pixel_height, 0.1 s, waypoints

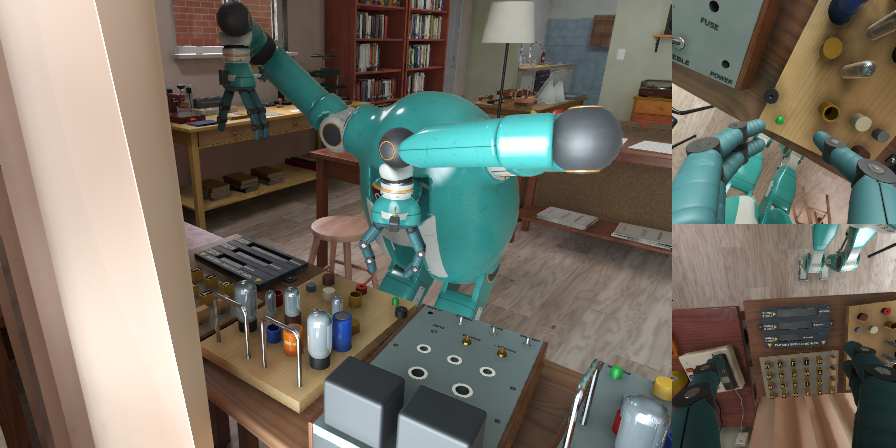R -218 198 1118, 0 100 0, 75 0 -66, 126, tips 0 -75 146, 12 74 147, -12 74 147. L 114 415 843, 1 100 -1, -98 1 21, 52, tips 0 41 146, 12 -28 147, -12 -28 147. Base. Camera 520, 0 36 93, 100 -1 0

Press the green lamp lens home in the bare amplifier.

R240128322 L392282070500499500483t500488500i500506500m500506500 B500500500
